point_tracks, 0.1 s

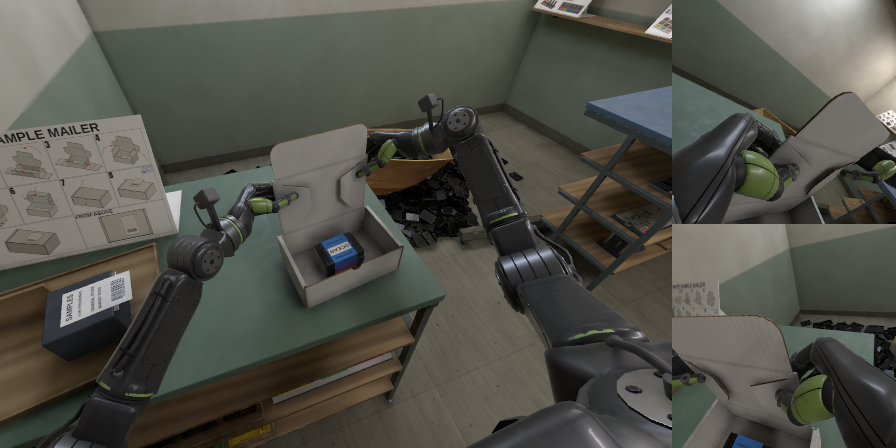R 48 -115 654, -68 70 21, -48 -64 60, 1, tips 13 43 121, 20 59 124, 5 58 124, -13 58 121, -28 58 109. L -92 -58 612, 88 -16 44, 43 66 -62, 2, tips 22 -40 122, 20 -57 125, 5 -57 126, -12 -59 120, -27 -56 109. Base. Head -20 45. Camera 1430, 0 -71 -71
0: (396.2, 128.8, 0.628)
1: (359.5, 173.3, 0.647)
2: (354.5, 168.3, 0.660)
3: (0.013, 0.043, 0.121)
4: (0.020, 0.059, 0.124)
5: (0.005, 0.058, 0.124)
6: (-0.013, 0.058, 0.121)
7: (-0.028, 0.058, 0.109)
10: (230.1, 202.5, 0.559)
11: (292.3, 198.2, 0.605)
12: (288.7, 191.8, 0.619)
13: (0.022, -0.040, 0.122)
14: (0.020, -0.057, 0.125)
15: (0.005, -0.057, 0.126)
16: (-0.012, -0.059, 0.120)
17: (-0.027, -0.056, 0.109)
base: (0.000, 0.000, 0.000)
head: (-0.348, 0.785)

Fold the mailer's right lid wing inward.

0: (395.9, 128.8, 0.629)
1: (359.2, 173.3, 0.648)
2: (354.4, 168.4, 0.660)
3: (0.016, 0.050, 0.119)
4: (0.020, 0.054, 0.123)
5: (0.004, 0.055, 0.123)
6: (-0.013, 0.057, 0.121)
10: (233.4, 207.6, 0.569)
11: (294.1, 203.9, 0.617)
12: (291.0, 198.2, 0.629)
13: (0.019, -0.067, 0.109)
14: (0.020, -0.040, 0.118)
15: (0.005, -0.046, 0.121)
17: (-0.027, -0.055, 0.109)
head: (-0.345, 0.786)
